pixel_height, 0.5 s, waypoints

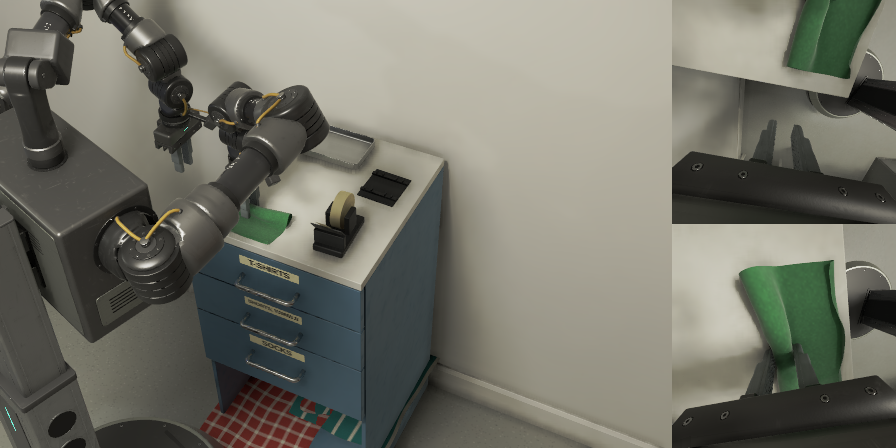R -223 1428 1556, 0 100 -1, -49 -1 -87, 26. L -376 1373 1650, 0 100 0, -50 0 -87, 22. Base. Camera 1441, -2 69 72, 100 2 0

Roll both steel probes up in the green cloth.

R256179066508500495498 L192154066 B500500500
